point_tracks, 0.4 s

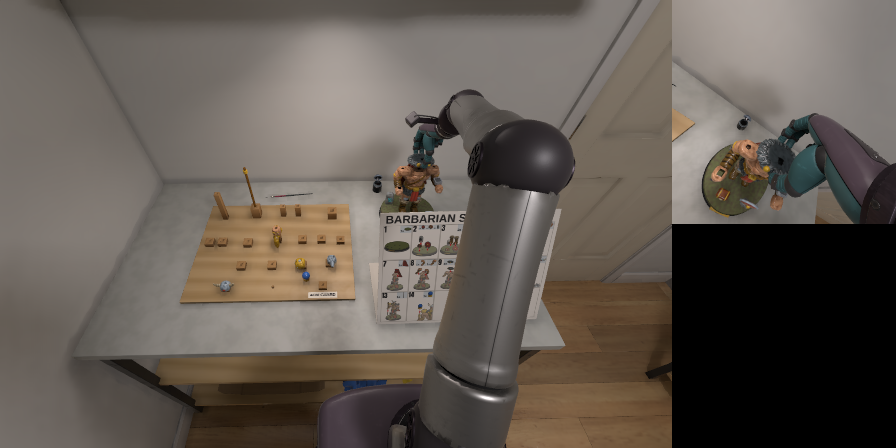R 247 -191 861, -2 66 75, -7 -75 66, 45, tips 14 15 124, 24 75 125, 6 75 125, -10 43 56, -22 42 51. Base. Camera 759, 0 -66 -75
0: (431.9, 118.1, 0.771)
1: (423.7, 163.5, 0.840)
2: (417.9, 149.8, 0.882)
3: (0.014, 0.015, 0.124)
4: (0.024, 0.075, 0.125)
5: (0.006, 0.075, 0.125)
6: (-0.010, 0.043, 0.056)
7: (-0.022, 0.042, 0.051)
base: (0.000, 0.000, 0.000)

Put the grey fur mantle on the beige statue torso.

0: (429.2, 119.4, 0.776)
1: (421.7, 162.9, 0.850)
2: (417.6, 152.3, 0.883)
3: (0.015, 0.035, 0.120)
4: (0.023, 0.064, 0.123)
5: (0.006, 0.064, 0.123)
6: (-0.011, 0.043, 0.056)
7: (-0.021, 0.041, 0.051)
